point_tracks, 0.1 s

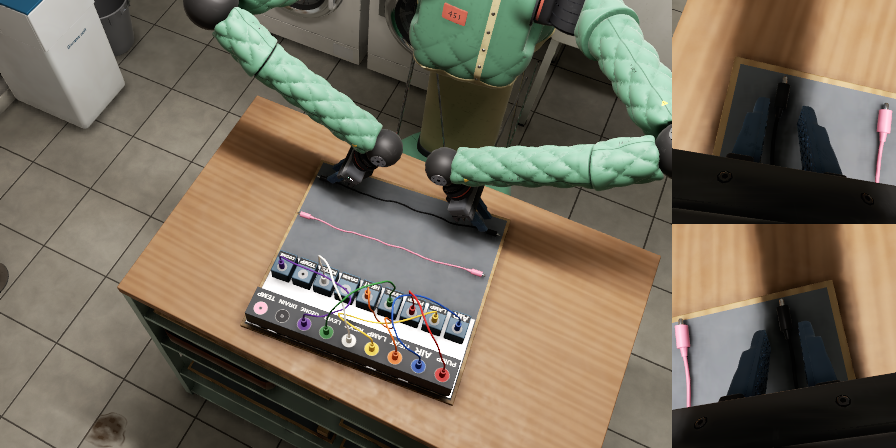R -2 -130 1793, -55 22 81, 37 -80 47, 27. L 364 -7 1717, 56 60 58, -37 80 -47, 27. Base. Camera 1541, -1 -50 -86
0: (361.2, 158.5, 1.696)
1: (330.8, 179.5, 1.782)
2: (337.6, 165.4, 1.804)
10: (460.8, 189.7, 1.648)
11: (480.3, 227.9, 1.706)
12: (485.5, 212.5, 1.728)
base: (0.000, 0.000, 0.000)

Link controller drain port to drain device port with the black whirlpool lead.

0: (361.2, 159.0, 1.698)
1: (330.9, 180.0, 1.784)
2: (337.7, 165.9, 1.806)
10: (460.8, 189.9, 1.649)
11: (480.2, 228.0, 1.708)
12: (485.4, 212.6, 1.730)
